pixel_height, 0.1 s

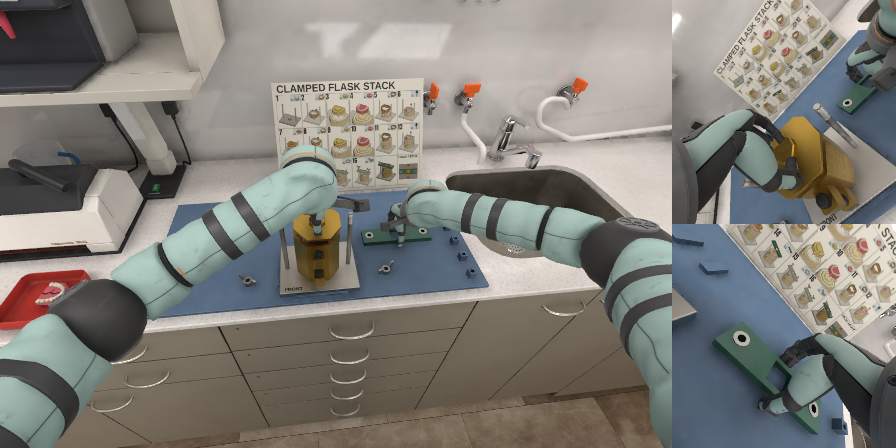R 153 561 548, 0 100 0, -11 1 99, 55, tips 13 5 105, 18 73 105, 4 73 105. L -34 427 442, 0 100 0, 11 0 -99, 14, tips 15 -21 91, 15 -57 92, 5 -38 53. Camera 582, 1 69 72, 100 -1 0

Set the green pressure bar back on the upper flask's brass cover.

R395233020500500500501t500500500i500500500m500500500 L316222156500500500486t502485493i503517491m500500500
